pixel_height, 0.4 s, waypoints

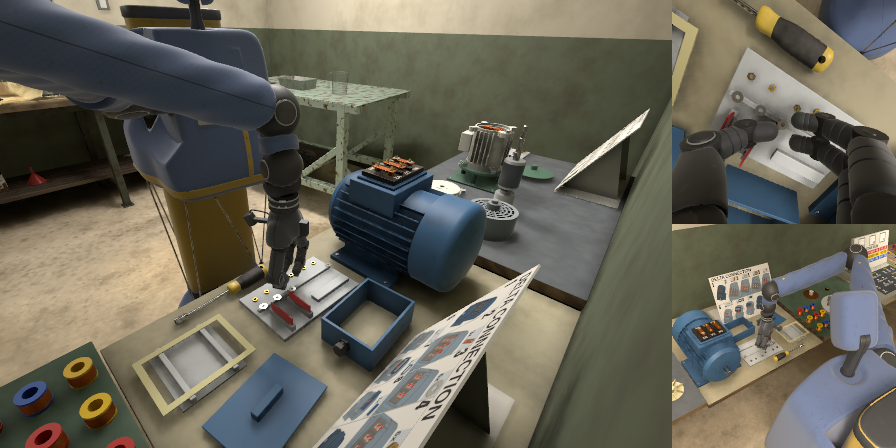R -99 484 582, -1 100 0, 24 0 97, 13, tips 0 -18 159, 15 17 160, -15 17 160. Camera 534, 1 51 86, 100 -2 0

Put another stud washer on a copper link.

R288287019500506500501t500500500i500500500m500500500
